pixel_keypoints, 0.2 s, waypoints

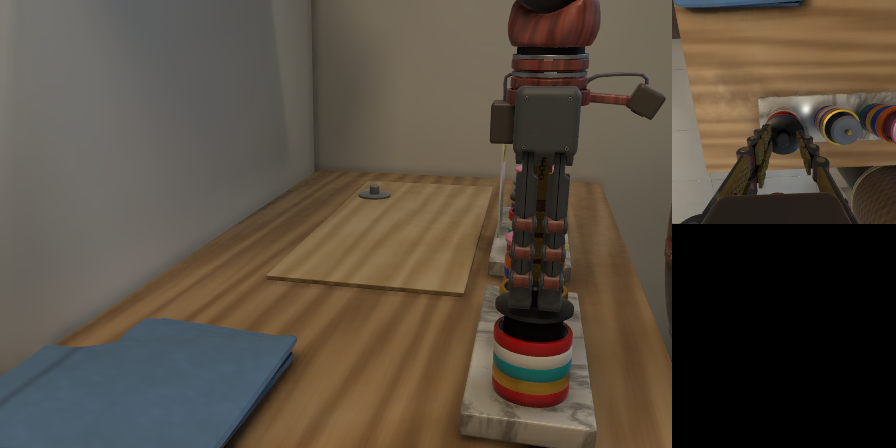R 187 50 651, 2 96 27, 27 -27 92, 40. Base. Camera 372, -1 -96 -27

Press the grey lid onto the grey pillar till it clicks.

R707364496698570500698542494 B500500500
